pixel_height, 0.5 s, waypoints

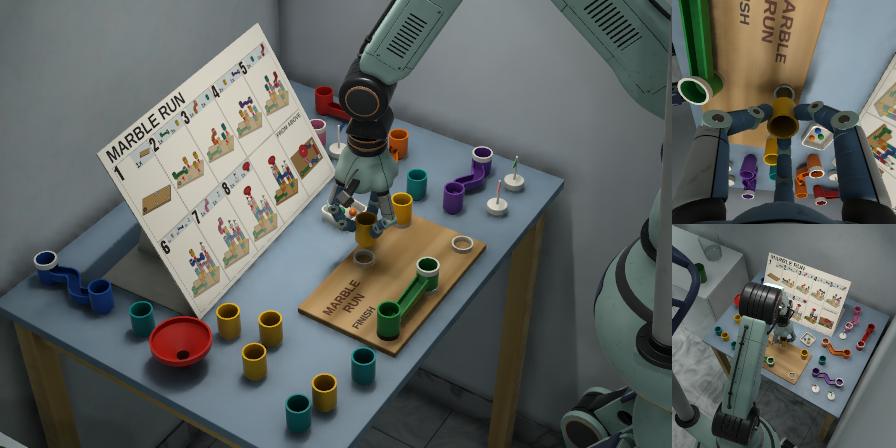R 37 1111 1310, -1 100 0, -61 0 79, 27, tips 0 -22 144, 18 10 144, -18 11 144. Base. Camera 1202, -1 65 76, 100 1 0

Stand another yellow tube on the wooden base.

R363232072498500499485t500525486i469482477m531482478
